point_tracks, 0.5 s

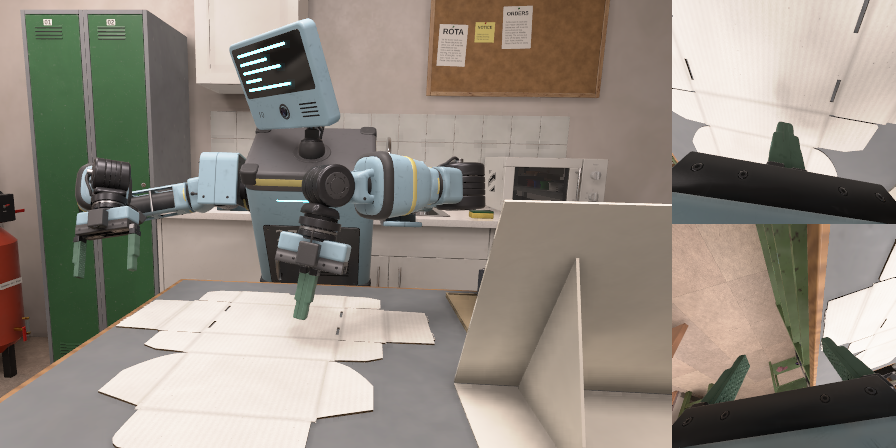R -467 90 875, 11 94 -32, 99 -14 -6, 101. L -56 141 700, -21 98 -3, 96 20 -19, 0. Base. Camera 300, 2 -99 -15
0: (107.8, 212.1, 0.914)
1: (76.2, 271.3, 0.879)
2: (133.3, 263.3, 0.871)
10: (315.7, 237.7, 0.703)
11: (306.3, 311.6, 0.699)
12: (294.6, 308.7, 0.702)
base: (0.000, 0.000, 0.000)

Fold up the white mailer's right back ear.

0: (115.2, 217.6, 0.872)
1: (85.1, 280.3, 0.845)
2: (142.8, 272.9, 0.836)
10: (315.9, 249.4, 0.683)
11: (308.8, 324.8, 0.685)
12: (296.3, 322.4, 0.687)
